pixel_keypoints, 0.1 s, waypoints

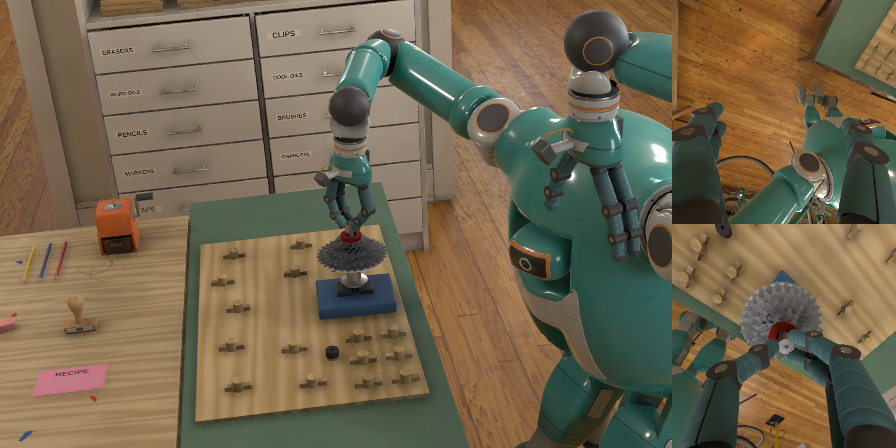R 28 -6 1921, 2 86 51, -73 -34 60, 8, tips 0 -13 145, 12 12 146, -12 11 146. L 314 -2 1277, 7 88 47, -42 -40 81, 126, tips 0 75 145, 12 -74 147, -12 -74 147. Base. Camera 1092, -7 -88 -47

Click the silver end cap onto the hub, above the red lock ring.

R513415501518502503510496501t500509497i500495498m500493498 L753364500714462500786532500 B500500500
